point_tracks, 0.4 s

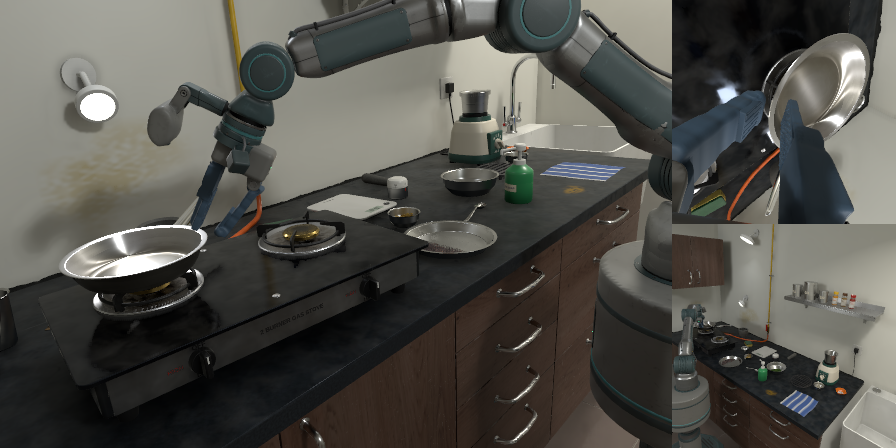R -205 -3 764, -44 85 29, -90 -42 -13, 22. Base. Camera 435, -9 -94 -32
0: (231.2, 151.4, 0.729)
1: (214.3, 226.7, 0.767)
2: (188.8, 215.2, 0.762)
base: (0.000, 0.000, 0.000)

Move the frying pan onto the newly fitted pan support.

0: (222.6, 178.8, 0.747)
1: (206.6, 251.1, 0.785)
2: (181.6, 240.0, 0.780)
